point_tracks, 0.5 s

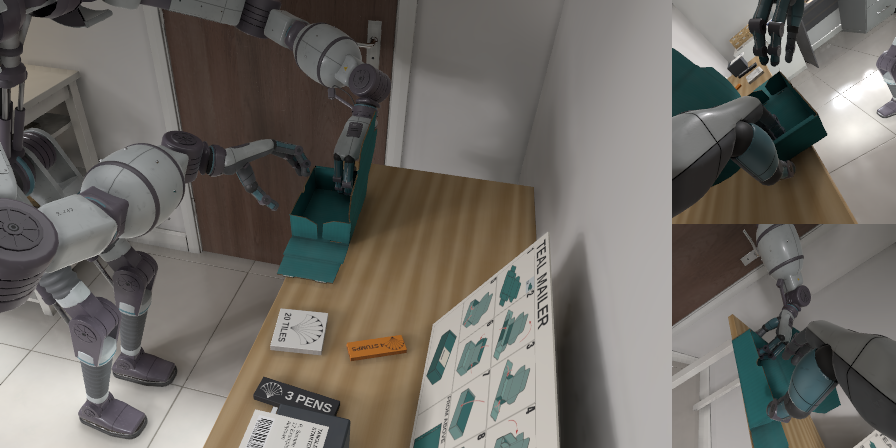R -112 -86 1243, 63 63 46, 61 -76 21, 81, tips 22 7 153, 30 108 154, 6 109 154. L 28 -105 1403, -1 80 60, 28 -57 77, 30, tips 21 -32 153, 30 -83 155, 6 -83 154. Base. Camera 1593, 2 -80 -60
0: (248.2, 148.4, 1.187)
1: (271.1, 201.9, 1.232)
2: (299.2, 168.6, 1.253)
3: (0.022, 0.007, 0.153)
4: (0.030, 0.108, 0.154)
5: (0.006, 0.109, 0.154)
10: (347.3, 139.8, 1.331)
11: (348.7, 176.7, 1.422)
12: (343.5, 186.8, 1.384)
13: (0.021, -0.032, 0.153)
14: (0.030, -0.083, 0.155)
15: (0.006, -0.083, 0.154)
base: (0.000, 0.000, 0.000)

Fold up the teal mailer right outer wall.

0: (238.5, 178.6, 1.096)
1: (265.2, 226.3, 1.173)
2: (289.0, 186.3, 1.186)
4: (0.030, 0.107, 0.154)
10: (346.8, 134.9, 1.323)
11: (348.2, 172.2, 1.415)
12: (343.0, 182.3, 1.376)
